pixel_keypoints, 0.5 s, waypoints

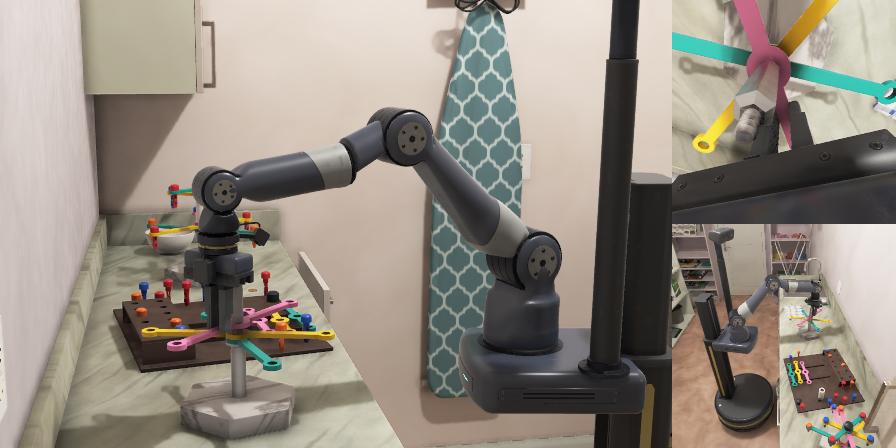R -193 164 1529, -1 98 18, 84 11 -54, 15. Base. Camera 633, 0 -98 -19

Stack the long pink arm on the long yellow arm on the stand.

R382551502371652505396660498 B500500500
